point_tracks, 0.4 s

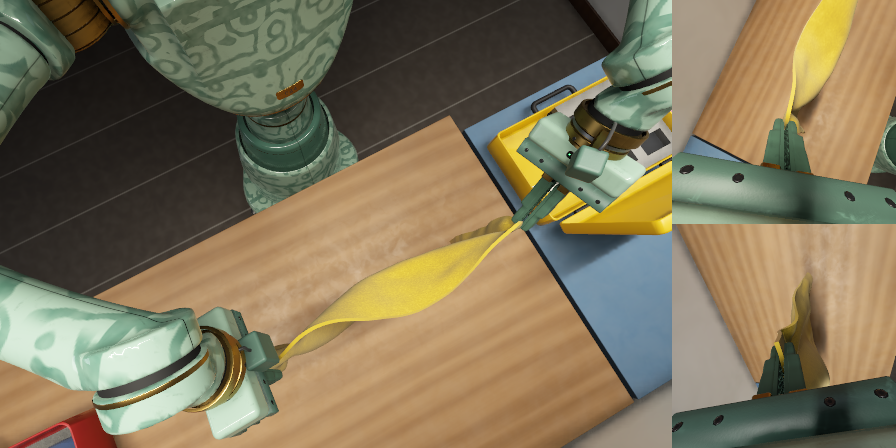R -81 179 463, 25 37 89, -45 -77 45, 3. L 246 -8 494, -23 65 72, -61 -68 42, 3. Base. Camera 874, -1 -20 -98
0: (215.0, 367.5, 0.355)
1: (271.8, 379.8, 0.457)
2: (264.6, 361.7, 0.468)
10: (592.1, 141.6, 0.407)
11: (518.4, 210.8, 0.498)
12: (532.7, 222.4, 0.489)
base: (0.000, 0.000, 0.000)

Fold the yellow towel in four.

0: (226.7, 360.7, 0.392)
1: (276.5, 372.9, 0.494)
2: (270.6, 358.6, 0.503)
10: (571.4, 154.1, 0.443)
11: (506.6, 216.9, 0.534)
12: (518.8, 227.1, 0.525)
